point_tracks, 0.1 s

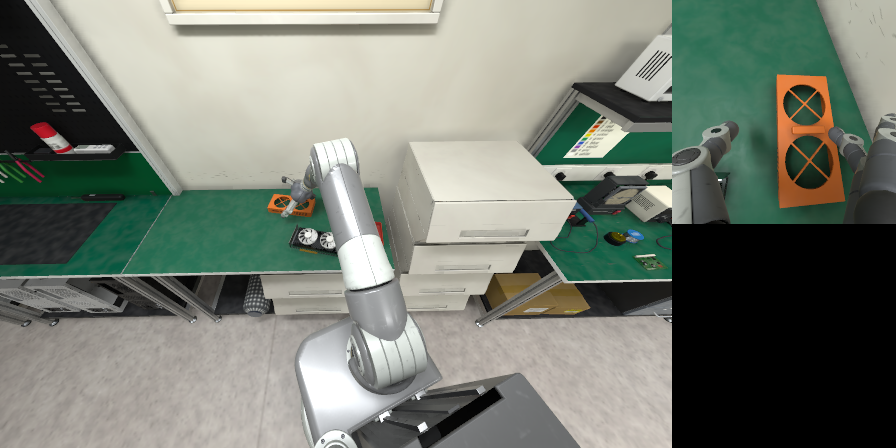R -228 -104 1104, -57 35 75, 23 -81 55, 124, tips 0 -74 176, 30 123 159, 0 73 178, -30 125 157. Camera 1692, 0 -63 -77
0: (299.6, 190.8, 1.014)
1: (283.5, 213.2, 1.065)
2: (293.5, 191.2, 1.143)
3: (0.000, -0.074, 0.176)
4: (0.030, 0.123, 0.159)
5: (0.000, 0.073, 0.178)
6: (-0.030, 0.125, 0.157)

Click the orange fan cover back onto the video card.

0: (300.4, 194.7, 1.035)
1: (284.7, 216.6, 1.086)
2: (294.1, 194.9, 1.164)
4: (0.030, 0.125, 0.157)
5: (0.000, 0.072, 0.178)
